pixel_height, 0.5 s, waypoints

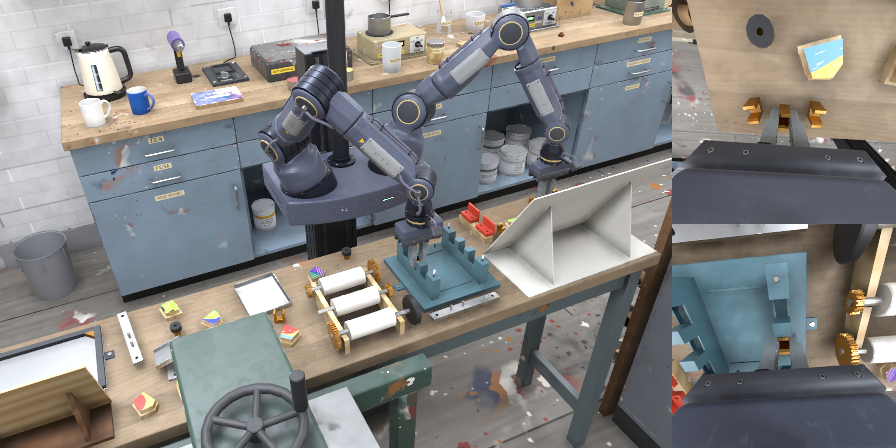R 165 894 1123, 0 100 0, -92 0 -39, 14. L 594 937 1474, 0 100 0, -93 0 -37, 14. Base. Camera 964, -3 57 82, 100 5 0

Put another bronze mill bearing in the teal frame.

R417260069500500500513 L543195027500500500486 B500500500
